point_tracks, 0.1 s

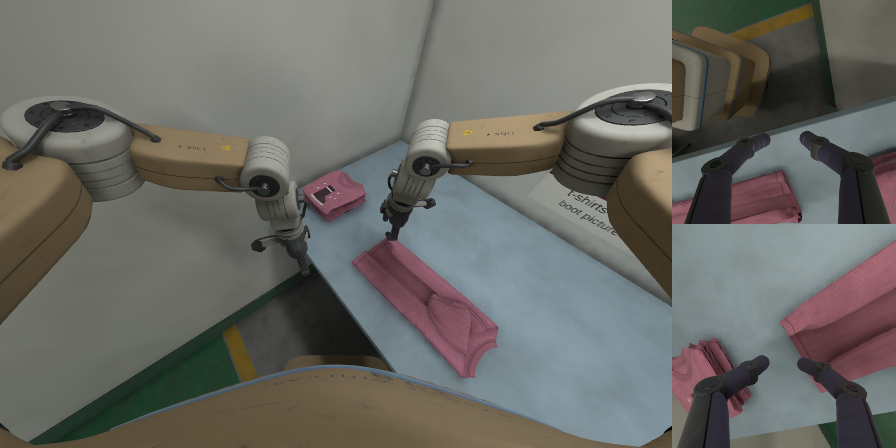R 147 6 645, -1 39 92, 6 92 -39, 31, tips 0 -25 145, 0 23 145. L -87 97 585, 5 59 81, -37 -74 56, 33, tips 0 26 145, 0 -23 146. Base. Head 0 52. Camera 624, 0 -61 -79
0: (397.2, 205.8, 0.534)
1: (384.8, 217.0, 0.655)
2: (387.5, 233.4, 0.635)
3: (0.000, -0.025, 0.145)
4: (0.000, 0.023, 0.145)
10: (292.0, 235.3, 0.488)
11: (298.8, 251.9, 0.600)
12: (304.6, 268.9, 0.570)
13: (0.000, 0.026, 0.145)
14: (0.000, -0.023, 0.146)
base: (0.000, 0.000, 0.000)
head: (0.002, 0.908)

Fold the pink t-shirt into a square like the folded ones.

0: (401.1, 205.2, 0.539)
1: (387.3, 219.5, 0.656)
2: (390.7, 232.3, 0.639)
3: (0.000, -0.023, 0.145)
4: (0.000, 0.019, 0.145)
10: (305.5, 235.2, 0.492)
11: (313.1, 251.1, 0.604)
12: (319.1, 265.0, 0.579)
13: (0.000, 0.024, 0.144)
14: (0.000, -0.021, 0.145)
base: (0.000, 0.000, 0.001)
